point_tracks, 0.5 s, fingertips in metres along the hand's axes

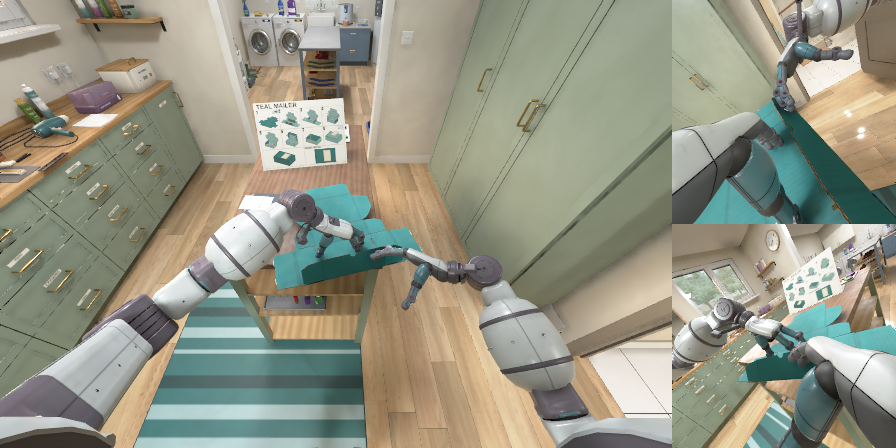R 154 167 719, -83 56 9, -38 -68 63, 119, tips 22 -29 143, 30 144 144, 5 148 144. L 11 93 840, 2 67 74, -98 15 -11, 119, tips 20 14 152, 29 -126 155, 5 -132 153. Base. Head 0 47. Camera 1547, 0 -68 -73
0: (421.4, 257.1, 0.708)
1: (399.7, 299.5, 0.675)
2: (375.3, 261.0, 0.763)
3 thumb: (0.022, -0.029, 0.143)
4 index: (0.030, 0.144, 0.144)
5 middle: (0.005, 0.148, 0.144)
10: (337.9, 227.2, 0.751)
11: (318.3, 253.1, 0.832)
12: (357.6, 246.5, 0.848)
13 thumb: (0.020, 0.014, 0.152)
14 index: (0.029, -0.126, 0.155)
15 middle: (0.005, -0.132, 0.153)
base: (0.000, 0.000, 0.000)
head: (0.001, 0.821)

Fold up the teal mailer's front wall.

0: (443.6, 259.9, 0.724)
1: (422.0, 300.2, 0.688)
2: (396.6, 261.9, 0.777)
3 thumb: (0.021, -0.028, 0.143)
4 index: (0.030, 0.145, 0.145)
5 middle: (0.004, 0.146, 0.144)
10: (338.5, 229.4, 0.759)
11: (318.1, 255.0, 0.837)
12: (356.9, 249.3, 0.856)
13 thumb: (0.021, 0.012, 0.153)
14 index: (0.030, -0.129, 0.153)
15 middle: (0.006, -0.130, 0.154)
